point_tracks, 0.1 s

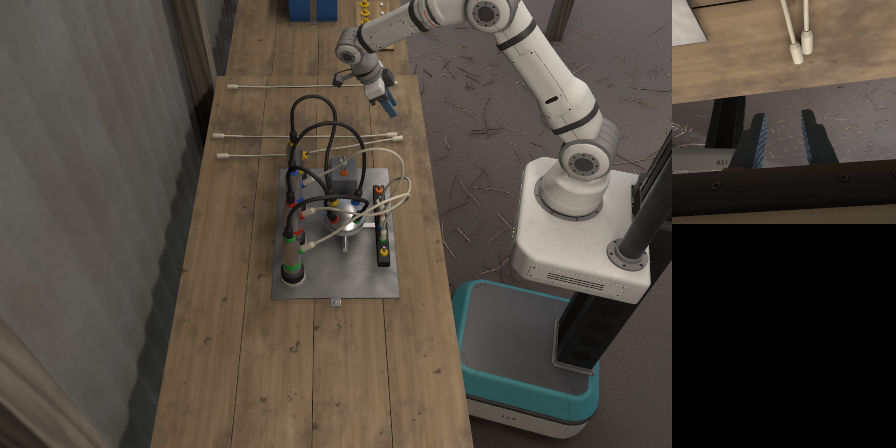R 151 -312 1629, 50 54 68, 2 -79 62, 32. Base. Camera 2057, 0 -63 -77
0: (370.6, 75.1, 1.548)
1: (391.6, 113.3, 1.613)
2: (390.9, 100.3, 1.645)
base: (0.000, 0.000, 0.000)

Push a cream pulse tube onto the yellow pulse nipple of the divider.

0: (364.2, 85.9, 1.602)
1: (391.0, 119.2, 1.659)
2: (389.8, 106.6, 1.691)
